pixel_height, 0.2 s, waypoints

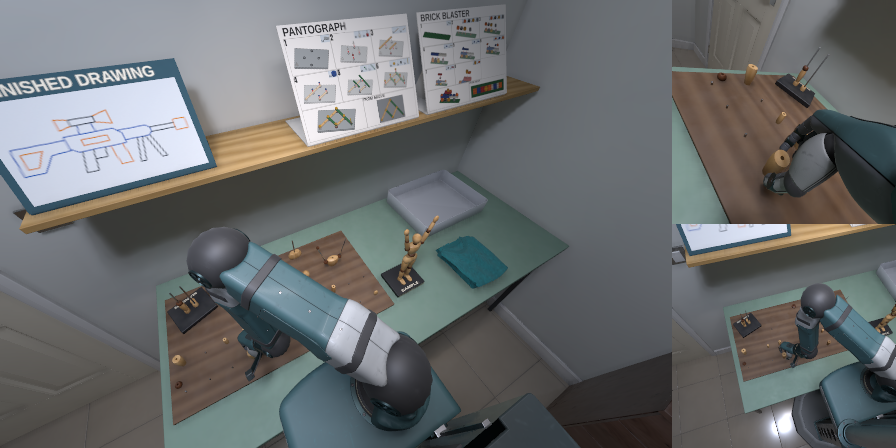R -278 893 258, -11 99 -14, -79 0 62, 23, tips 15 21 124, 15 73 125, 6 43 74. Base. Head -28 47. Camera 947, 0 73 68, 100 0 0

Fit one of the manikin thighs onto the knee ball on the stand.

R250351055500501500499t500502500i500498500m500500500 B500500500
